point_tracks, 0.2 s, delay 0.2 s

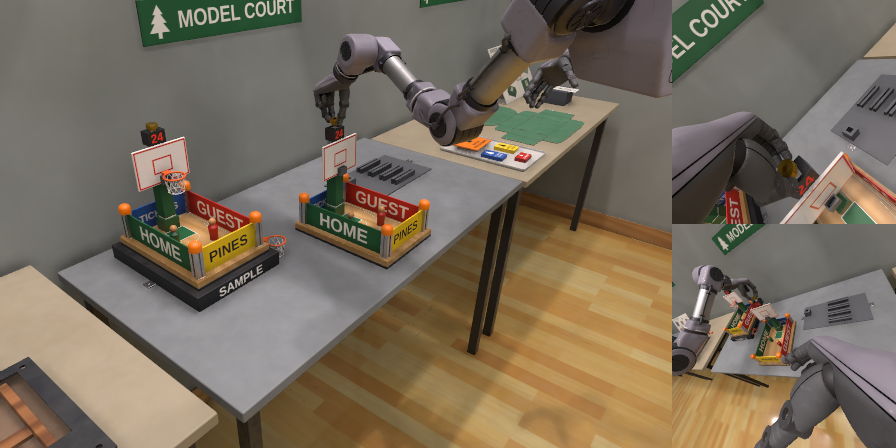R 554 -345 1328, -29 82 -49, -75 12 65, 96, tips 15 -12 123, 26 105 124, 5 106 125, -16 106 122, -40 102 103. L -2 -286 1396, -1 87 49, 61 39 -69, 21, tips 15 -28 125, 22 -65 125, 5 -64 125, -12 -43 57, -28 -40 52. Base. Camera 753, 1 -87 -49
0: (553.3, 58.4, 1.387)
1: (573.2, 82.8, 1.291)
2: (527.2, 95.8, 1.366)
3: (0.015, -0.012, 0.123)
4: (0.026, 0.105, 0.124)
5: (0.005, 0.106, 0.125)
6: (-0.016, 0.106, 0.122)
7: (-0.040, 0.102, 0.103)
10: (334.6, 72.6, 1.338)
11: (338.8, 119.4, 1.382)
12: (329.7, 115.6, 1.410)
13: (0.015, -0.028, 0.125)
14: (0.022, -0.065, 0.125)
15: (0.005, -0.064, 0.125)
16: (-0.012, -0.043, 0.057)
17: (-0.028, -0.040, 0.052)
base: (0.000, 0.000, 0.000)

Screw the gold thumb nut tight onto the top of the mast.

0: (553.3, 58.5, 1.387)
1: (573.2, 82.8, 1.291)
2: (527.2, 95.8, 1.366)
10: (334.4, 74.2, 1.339)
11: (336.8, 120.2, 1.389)
12: (331.1, 117.8, 1.407)
13: (0.016, -0.043, 0.121)
14: (0.022, -0.059, 0.124)
15: (0.005, -0.058, 0.123)
16: (-0.012, -0.043, 0.056)
17: (-0.027, -0.040, 0.051)
